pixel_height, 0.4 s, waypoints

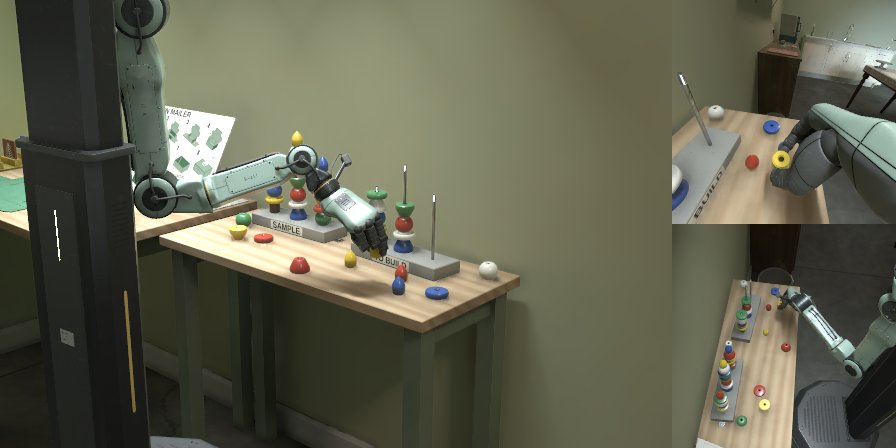R 91 646 1982, 36 90 24, 56 0 -83, 13, tips 19 31 148, 22 75 150, 8 52 81, -13 49 72. Camera 738, 0 28 96, 100 0 0

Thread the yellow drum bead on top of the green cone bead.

R385208175501472500488t503517496i502484495m500500497r500501496
